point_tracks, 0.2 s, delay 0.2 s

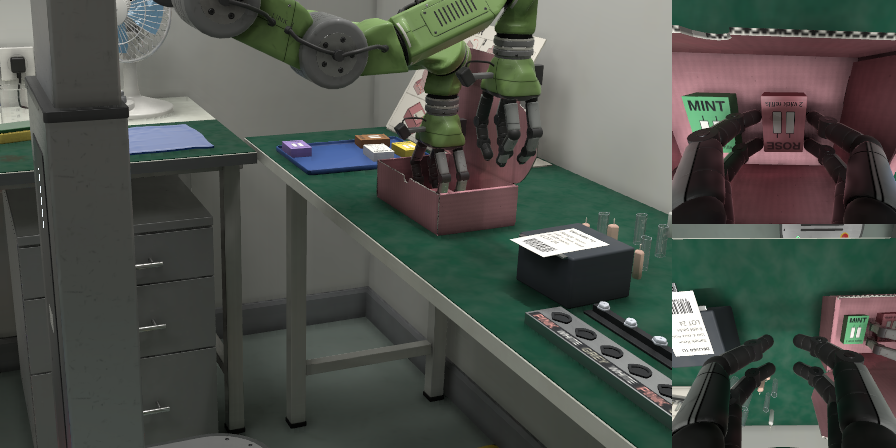R 260 -109 1473, -2 95 33, -39 -31 87, 21, tips 19 -19 147, 18 18 146, -18 18 147, -18 -18 146. L 184 -56 1738, -2 95 33, -40 -30 87, 49, tips 19 33 146, 18 -33 146, -18 -32 146, -18 33 146. Base. Camera 1281, 2 -95 -32
0: (510.2, 74.5, 1.434)
1: (511.5, 155.4, 1.456)
2: (497.0, 148.9, 1.491)
3: (0.019, -0.019, 0.147)
4: (0.018, 0.018, 0.146)
5: (-0.018, 0.018, 0.147)
6: (-0.018, -0.018, 0.146)
10: (439.8, 127.5, 1.699)
11: (427.3, 186.9, 1.768)
12: (445.9, 197.5, 1.708)
13: (0.019, 0.033, 0.146)
14: (0.018, -0.033, 0.146)
15: (-0.018, -0.032, 0.146)
16: (-0.018, 0.033, 0.146)
base: (0.000, 0.000, 0.000)

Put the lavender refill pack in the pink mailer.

0: (510.1, 74.4, 1.434)
1: (511.5, 155.4, 1.455)
2: (496.9, 148.9, 1.491)
3: (0.019, -0.018, 0.147)
4: (0.018, 0.019, 0.146)
5: (-0.018, 0.019, 0.147)
6: (-0.018, -0.019, 0.146)
10: (439.8, 120.7, 1.695)
11: (426.8, 180.2, 1.766)
12: (446.6, 191.2, 1.703)
13: (0.019, 0.035, 0.146)
14: (0.018, -0.035, 0.146)
15: (-0.018, -0.035, 0.146)
16: (-0.018, 0.035, 0.146)
